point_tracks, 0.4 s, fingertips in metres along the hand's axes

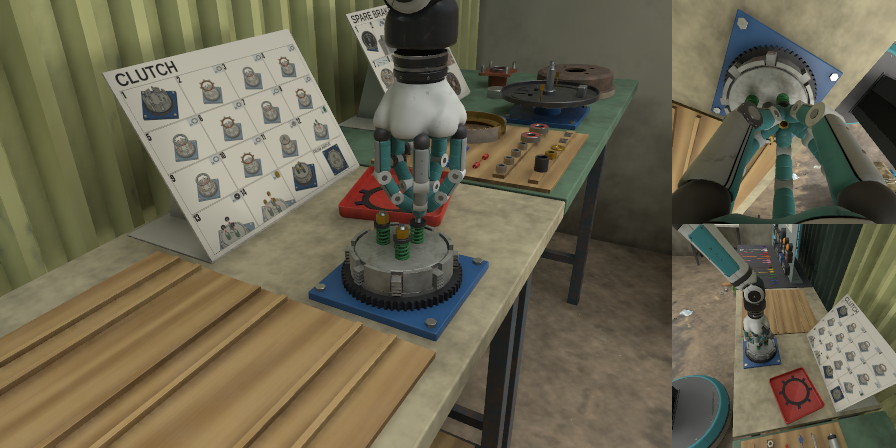R 103 -31 669, 6 89 46, 51 36 -78, 10, tips 0 -11 147, 10 -3 146, 7 11 146, -9 12 147, -13 -4 146. Camera 398, -6 -89 -45
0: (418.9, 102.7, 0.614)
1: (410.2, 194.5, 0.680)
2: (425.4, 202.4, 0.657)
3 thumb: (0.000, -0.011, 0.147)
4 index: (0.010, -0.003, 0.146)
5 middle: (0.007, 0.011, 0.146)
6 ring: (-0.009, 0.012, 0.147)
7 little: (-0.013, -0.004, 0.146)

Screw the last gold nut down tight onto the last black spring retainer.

0: (418.2, 110.4, 0.619)
1: (412.2, 202.1, 0.681)
2: (422.3, 207.5, 0.666)
3 thumb: (-0.001, 0.000, 0.141)
4 index: (-0.002, 0.001, 0.139)
5 middle: (-0.002, -0.001, 0.137)
6 ring: (0.000, -0.005, 0.137)
7 little: (0.001, 0.003, 0.137)
